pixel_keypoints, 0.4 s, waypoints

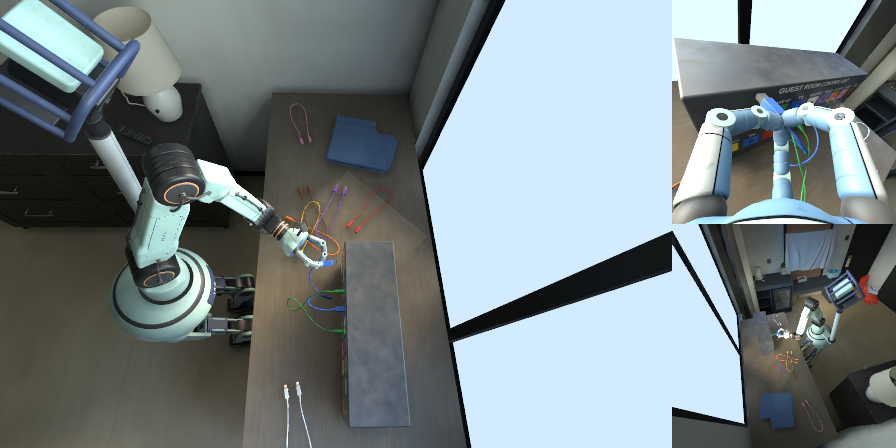R -42 127 1004, 77 64 -1, -63 76 -17, 1, tips 0 -9 129, 8 1 134, -9 1 134. Base. Camera 1208, 5 -45 -89

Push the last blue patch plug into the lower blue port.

R464542636488577602484580602t500504498i484494488m516494488 B500500500
